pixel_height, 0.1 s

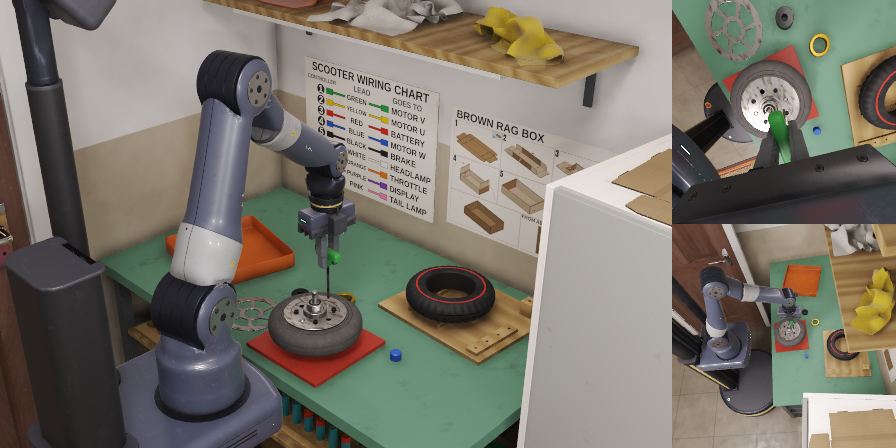R -25 856 1518, 0 100 0, 79 0 62, 15. Base. Camera 1060, 0 45 89, 100 1 0

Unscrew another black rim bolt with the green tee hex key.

R325258204500555500485 B500500500
